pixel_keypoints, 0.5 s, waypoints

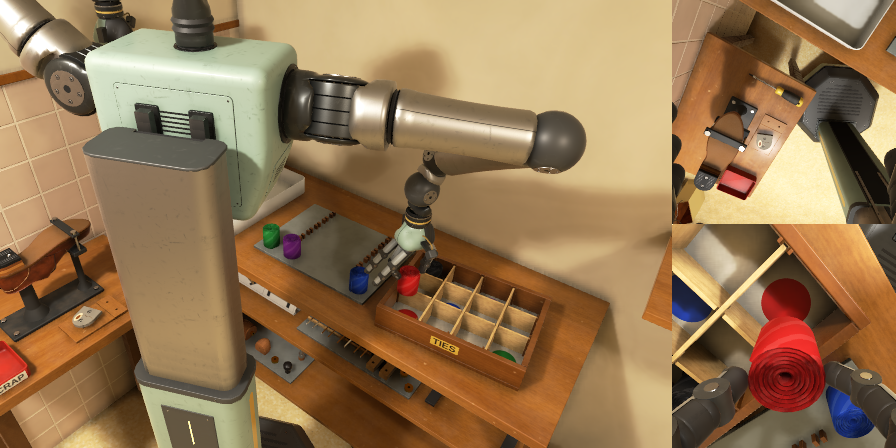R 182 113 1217, -2 81 59, -94 19 -29, 47, tips 0 -32 146, 23 104 128, 0 32 147, -23 104 128. L -527 -361 1239, -4 81 58, 97 16 -16, 126, tips 0 76 145, 23 -74 147, 0 -74 147, -23 -74 147. Base. Camera 951, 4 -81 -58

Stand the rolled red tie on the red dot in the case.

R581524497585580493565584501t500508499i500500500m500486497r500500500 L278207501315287501263277500 B500500500
